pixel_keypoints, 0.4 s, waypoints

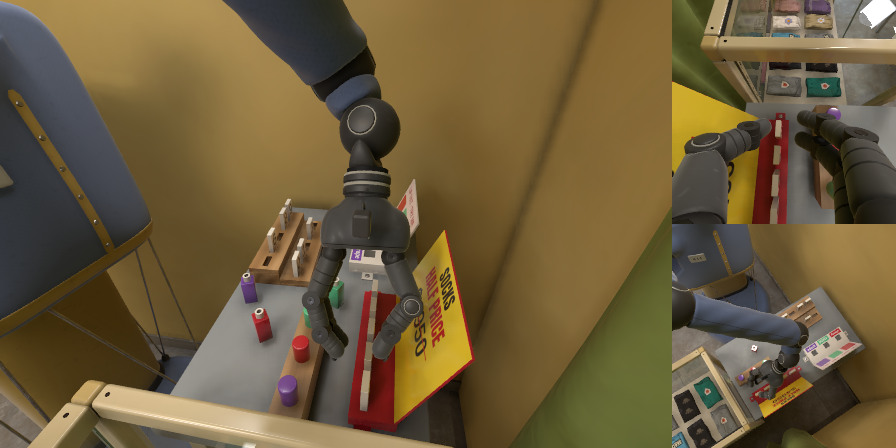R 29 143 379, -5 100 -4, -98 -5 20, 31, tips 0 -28 176, 15 26 178, -15 25 178. Camera 1308, -2 -84 -54

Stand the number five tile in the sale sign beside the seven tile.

R495442504510587503468581505t500500500i500500500m500500500
